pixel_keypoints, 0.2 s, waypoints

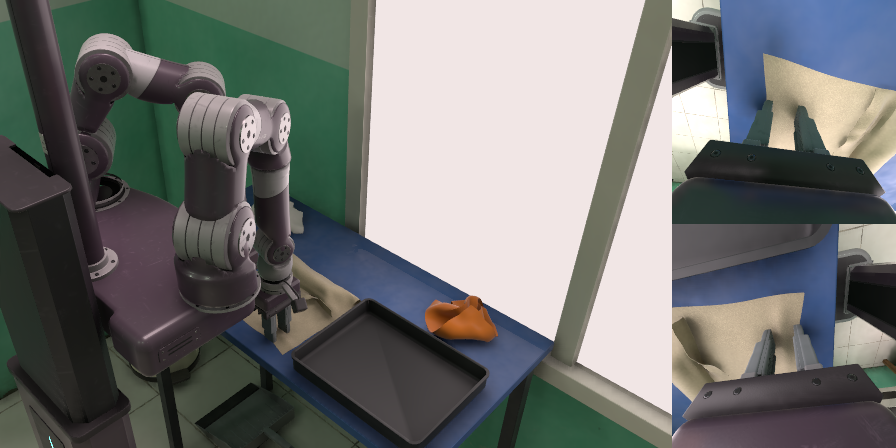R -123 222 1467, -2 82 57, -69 41 -60, 28. L -215 165 1546, -1 82 57, 68 -41 60, 32. Base. Camera 1041, 1 -82 -58

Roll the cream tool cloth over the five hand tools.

R439592501448650500434664502 L399546501410604499395617503 B500500500
